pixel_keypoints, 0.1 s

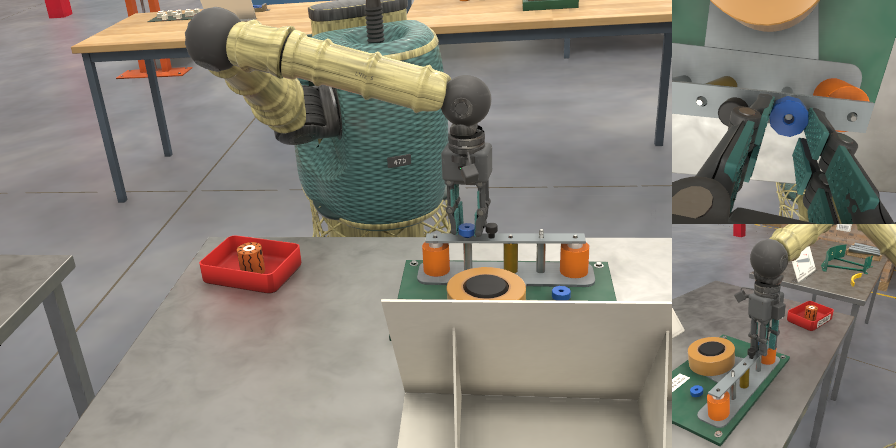R 245 -6 1425, 10 89 44, -93 -8 37, 30. Camera 754, -10 -89 -44

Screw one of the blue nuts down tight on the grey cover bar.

R628403500646494501613492499
